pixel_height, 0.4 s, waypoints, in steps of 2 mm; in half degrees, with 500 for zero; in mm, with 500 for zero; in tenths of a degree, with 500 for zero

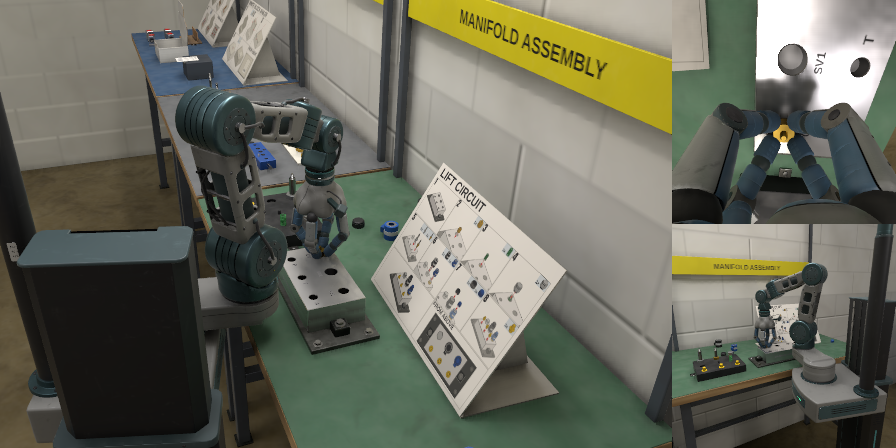R -29 717 1170, 0 100 0, -95 0 32, 18, tips 0 -18 158, 18 0 157, 0 19 157, -19 0 158. Base. Camera 1701, 0 49 87, 100 -1 0

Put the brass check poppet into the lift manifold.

R319246492500500500502t500498500i502500500m500502500r498500500 B500500500
